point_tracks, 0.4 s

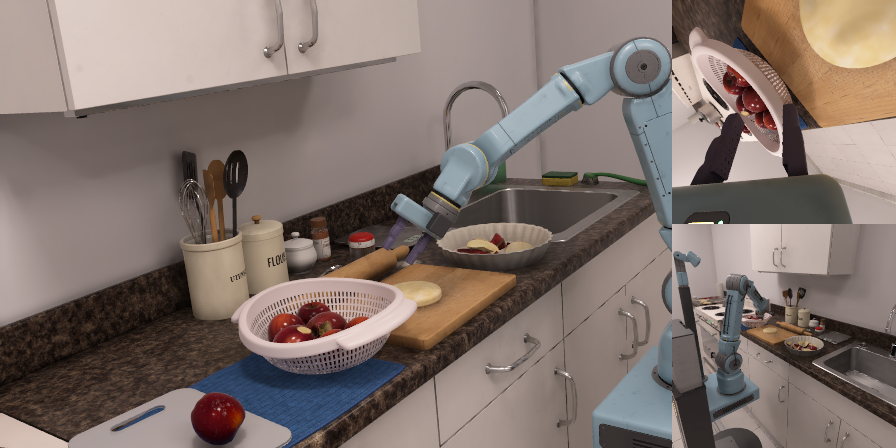R 133 58 1407, -55 83 7, 81 50 31, 42. Base. Camera 1448, -11 -96 -24
0: (445.4, 199.6, 1.398)
1: (395.0, 246.6, 1.397)
2: (421.6, 263.4, 1.416)
base: (0.000, 0.000, 0.000)

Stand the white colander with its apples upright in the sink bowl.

0: (434.4, 193.5, 1.405)
1: (394.3, 246.1, 1.374)
2: (417.5, 259.9, 1.408)
